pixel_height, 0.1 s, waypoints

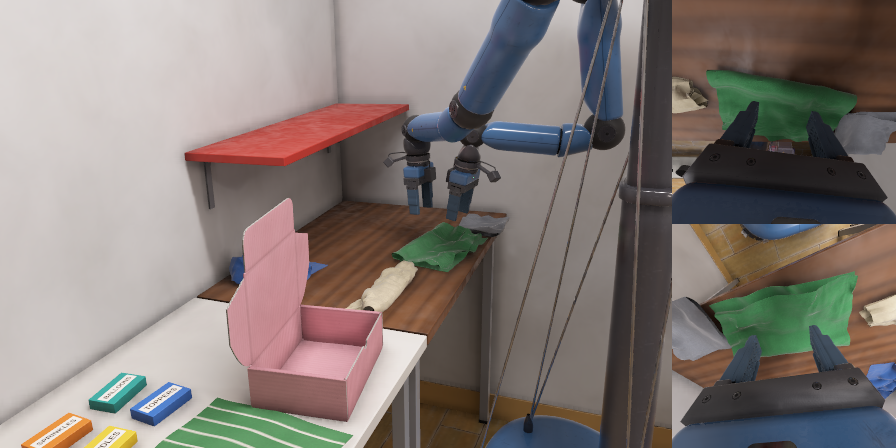R 311 521 1674, -15 98 10, -57 0 -82, 69. L 219 521 1740, 5 100 -4, 58 0 82, 68. Base. Camera 642, -1 31 95, 100 5 0

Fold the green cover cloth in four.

R457215109 L421210109500498500500 B500499500
